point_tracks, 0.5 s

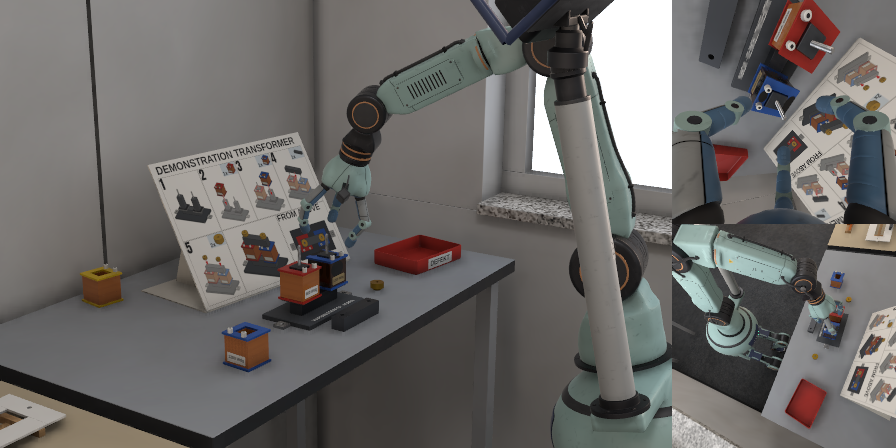R -12 7 2016, -29 84 46, -77 -49 41, 82, tips 0 -49 146, 42 24 147, -42 24 147. Base. Camera 717, -1 -96 -28
0: (347.9, 171.8, 1.961)
1: (349.7, 240.0, 1.996)
2: (308.4, 213.4, 2.037)
3: (0.000, -0.049, 0.146)
4: (0.042, 0.024, 0.147)
5: (-0.042, 0.024, 0.147)
base: (0.000, 0.000, 0.000)

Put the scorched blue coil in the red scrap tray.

0: (348.7, 180.5, 1.965)
1: (349.8, 248.4, 2.000)
2: (308.8, 221.4, 2.041)
4: (0.043, 0.025, 0.146)
5: (-0.043, 0.025, 0.146)
